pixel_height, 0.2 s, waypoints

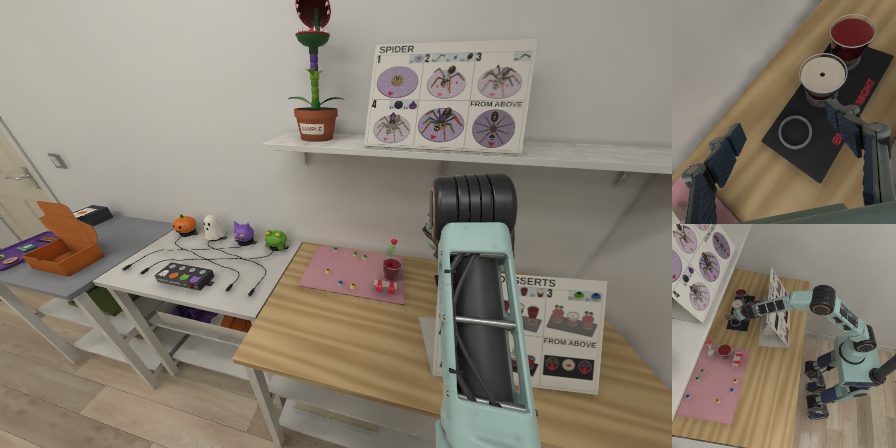R 442 550 647, 54 74 39, 58 0 -81, 100. Base. Head 5 31. Camera 696, 0 52 86, 100 0 0

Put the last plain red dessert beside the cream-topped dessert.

R426256151500475501500 B500500500 E500499
